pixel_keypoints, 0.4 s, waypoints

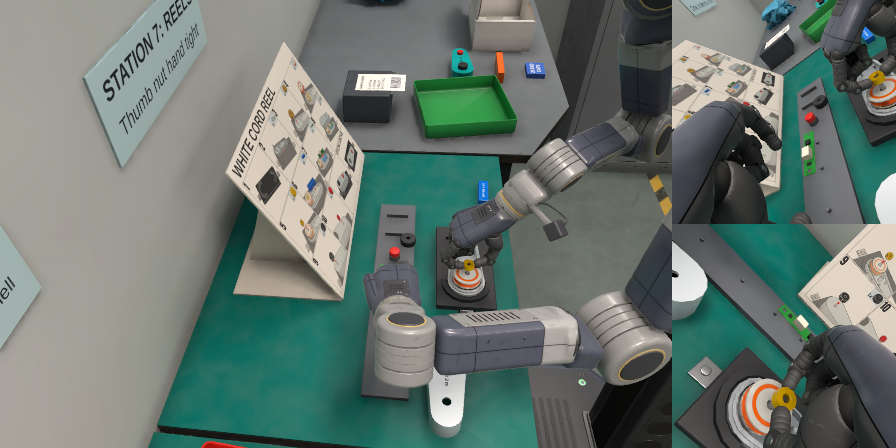R 236 78 971, 2 72 69, -100 6 -3, 7, tips 17 31 107, 18 61 108, 6 44 67, -10 42 59, -22 40 54. L 100 128 837, 5 45 89, 2 89 -45, 41, tips 15 -9 117, 15 -85 118, 6 -44 74, -10 -40 66, -21 -39 60. Base. Camera 794, -6 -72 -69

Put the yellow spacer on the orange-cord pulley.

R638500511635571510623571511t500502499i500496499m500500500r500499501l500500500 L568579501565647501562596499t500500500i500500500m500500500r500500500l500500499 B500500500
